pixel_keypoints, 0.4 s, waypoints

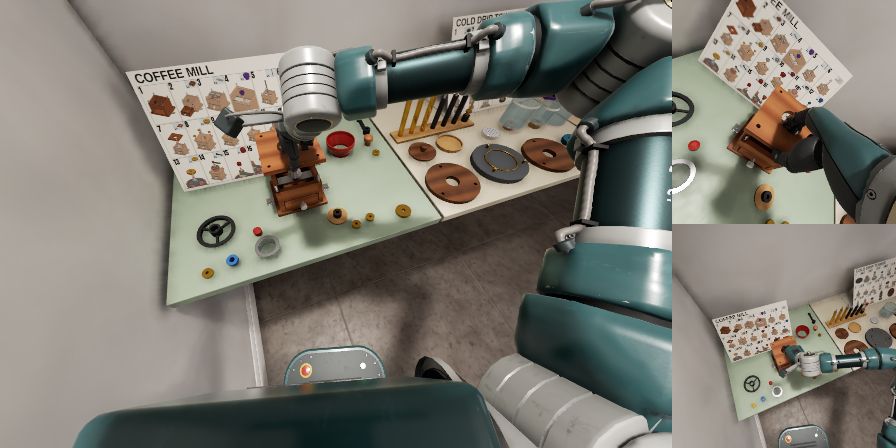R -89 -130 478, -3 52 85, -38 -79 47, 39, tips 19 38 124, 21 93 127, 3 91 125, -10 40 66, -21 39 60. Base. Camera 513, 0 -54 -84

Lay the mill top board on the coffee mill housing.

R451360596463438588457417569t501515494i501491501m500491499r500500500l500500500 B500500500
